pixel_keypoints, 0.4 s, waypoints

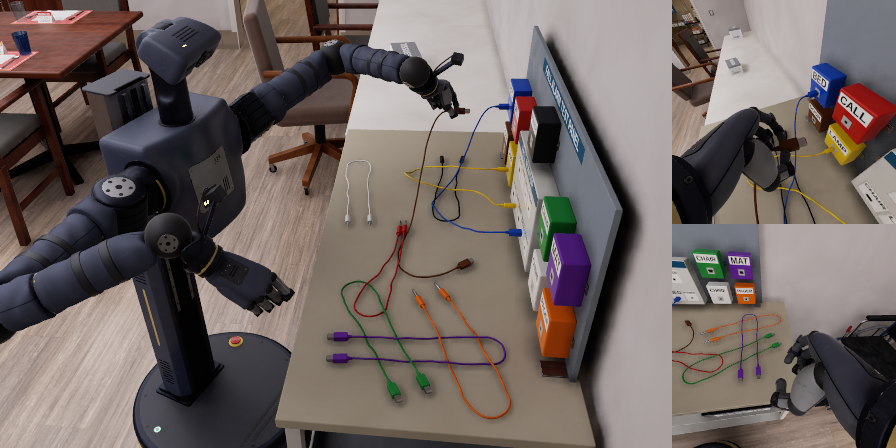R -112 124 1087, 30 46 84, 85 28 -45, 14, tips 18 26 107, 18 67 108, 6 43 75, -10 40 67, -21 39 59. L 322 -293 1629, 54 72 44, -15 60 -78, 5, tips 17 -33 106, 20 -60 109, 6 -45 63, -10 -43 55, -22 -42 51. Base. Camera 941, -4 -82 -57

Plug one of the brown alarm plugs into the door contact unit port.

R408562500428596501445608499t500500500i500500500m500500500r500500500l500500500 L597267562617321563617317559t503479487i503522484m500500500r500500500l501501501 B500500500
